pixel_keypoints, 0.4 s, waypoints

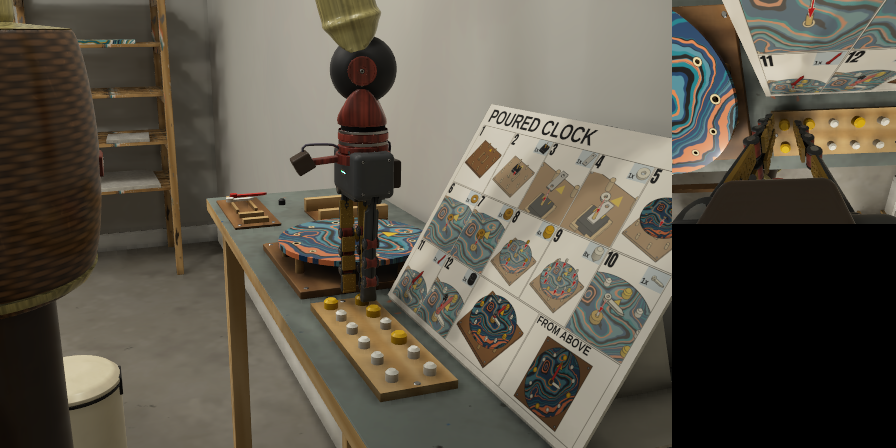R 36 76 940, 1 96 27, 31 25 -92, 30. Base. Camera 369, -1 -96 -27

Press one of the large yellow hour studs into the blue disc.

R526463502523590487528597516 B500500500
